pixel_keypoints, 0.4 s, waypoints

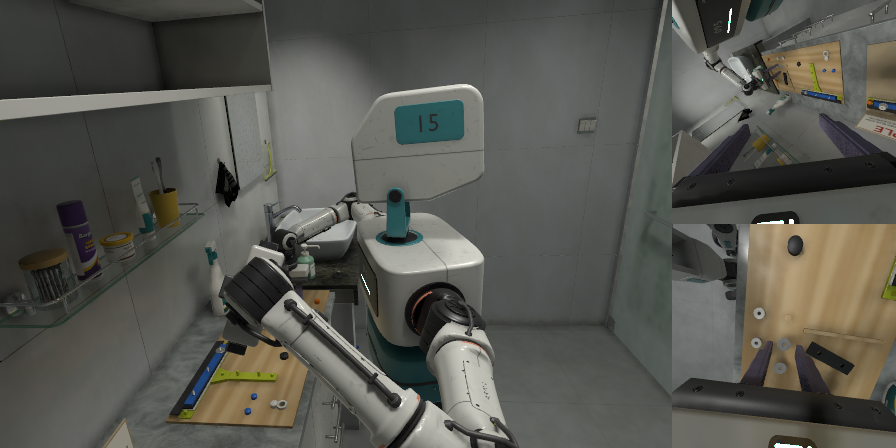R -143 293 1354, 7 94 33, -99 3 13, 42. L -148 127 700, -24 20 95, -26 93 -26, 128. Base. Camera 765, -7 -94 -33

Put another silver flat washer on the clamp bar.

R454593507 B500500500
